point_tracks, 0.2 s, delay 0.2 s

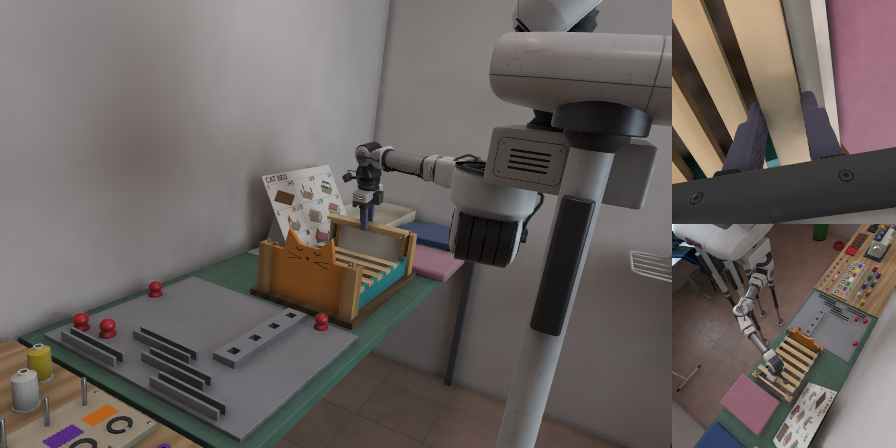R 96 1 1496, 0 90 43, 50 -37 78, 29. Base. Camera 1318, 10 -96 -27
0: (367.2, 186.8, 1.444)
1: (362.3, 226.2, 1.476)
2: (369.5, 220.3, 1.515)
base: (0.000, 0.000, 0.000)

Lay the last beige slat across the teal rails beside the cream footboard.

0: (364.8, 203.8, 1.459)
1: (362.1, 240.5, 1.503)
2: (365.0, 237.9, 1.519)
